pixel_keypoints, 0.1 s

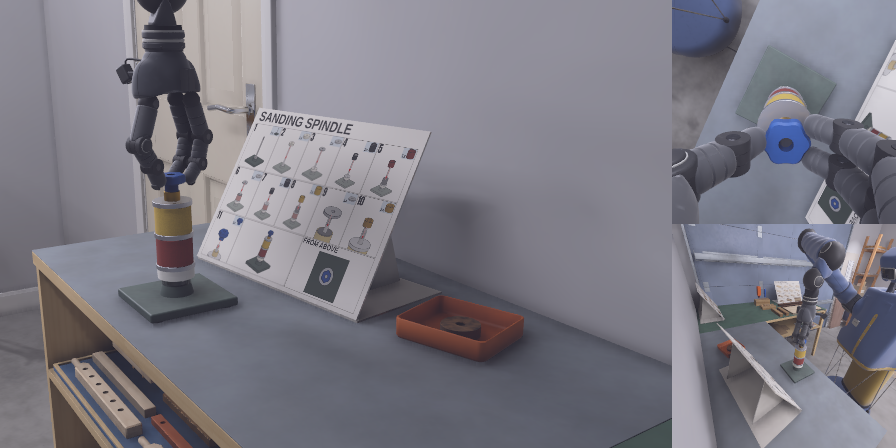R -247 -77 1146, -1 97 26, 51 -22 83, 29, tips 0 -25 176, 15 26 178, -15 27 178. Base. Camera 425, 1 -97 -26

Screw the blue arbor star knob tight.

R331300499327424505343418494t500513495i500489497m500489497 B500500500
